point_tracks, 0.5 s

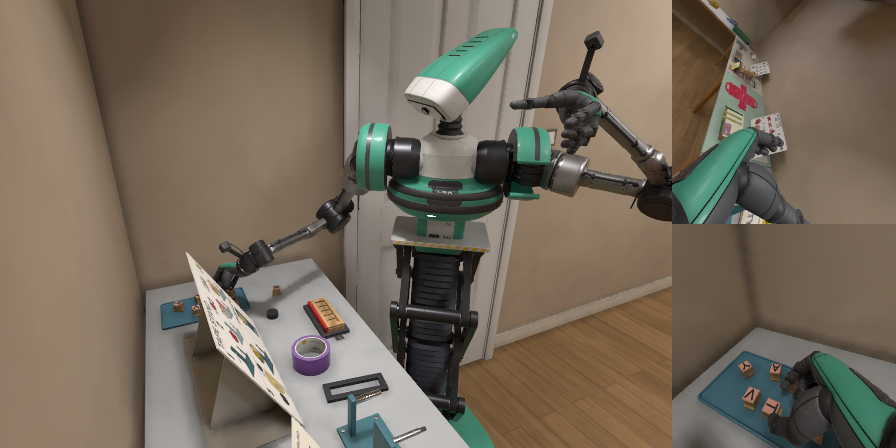R -373 216 1231, -49 87 3, -51 -31 80, 21, tips 15 21 124, 16 72 126, 7 44 74, -10 40 66, -22 39 59. L 339 -179 657, -94 21 -27, -34 -51 79, 96, tips 15 12 123, 21 -106 124, 4 -106 125, -13 -107 122, -28 -104 102. Base. Camera 718, -1 -93 -38
0: (232.6, 259.4, 1.228)
1: (215.4, 296.4, 1.215)
2: (211.9, 290.3, 1.248)
3: (0.015, 0.021, 0.124)
4: (0.016, 0.072, 0.126)
5: (0.007, 0.044, 0.074)
6: (-0.010, 0.040, 0.066)
7: (-0.022, 0.039, 0.059)
10: (597.4, 104.4, 0.689)
11: (516.9, 104.0, 0.702)
12: (570.2, 125.5, 0.611)
13: (0.015, 0.012, 0.123)
14: (0.021, -0.106, 0.124)
15: (0.004, -0.106, 0.125)
16: (-0.013, -0.107, 0.122)
17: (-0.028, -0.104, 0.102)
base: (0.000, 0.000, 0.000)

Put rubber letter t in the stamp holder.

0: (229.0, 269.7, 1.233)
1: (211.8, 306.5, 1.221)
2: (208.5, 300.2, 1.254)
4: (0.016, 0.072, 0.125)
5: (0.007, 0.043, 0.074)
7: (-0.021, 0.039, 0.059)
10: (597.4, 104.4, 0.689)
11: (516.9, 104.0, 0.702)
12: (570.1, 125.5, 0.611)
